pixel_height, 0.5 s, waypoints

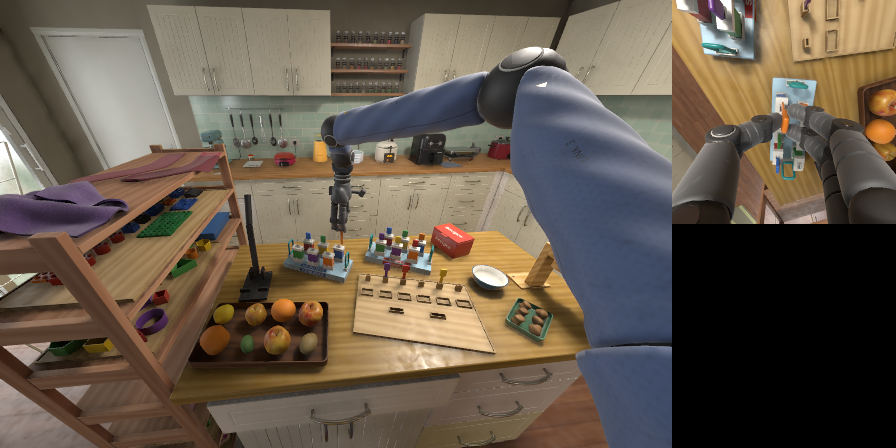R 22 438 749, 0 100 -4, -34 -4 -94, 3, tips 0 -12 176, 15 13 178, -15 12 178. Base. Head -5 30. Camera 640, 0 50 87, 100 0 0

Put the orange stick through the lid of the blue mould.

R338225199501501500497t500509496i500493498m500492497 B500500500 E501500
